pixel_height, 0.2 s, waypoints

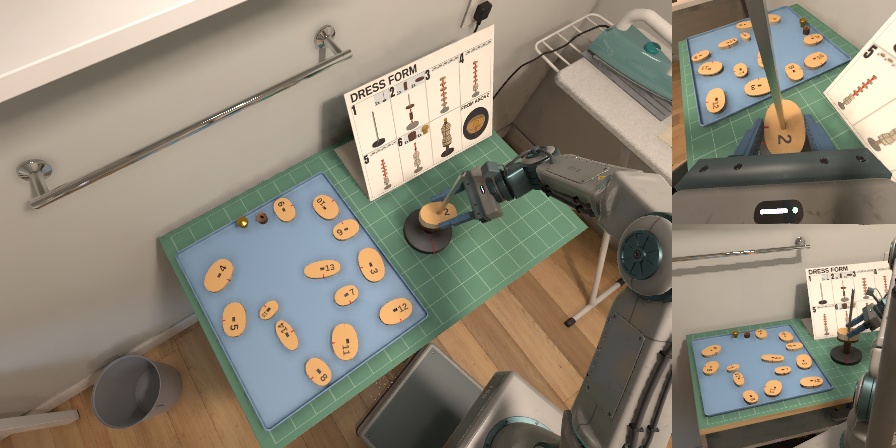R 246 770 352, -76 64 -13, -17 0 99, 56. Camera 893, 1 92 38, 100 -1 0

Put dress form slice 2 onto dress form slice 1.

R440211122500500500517
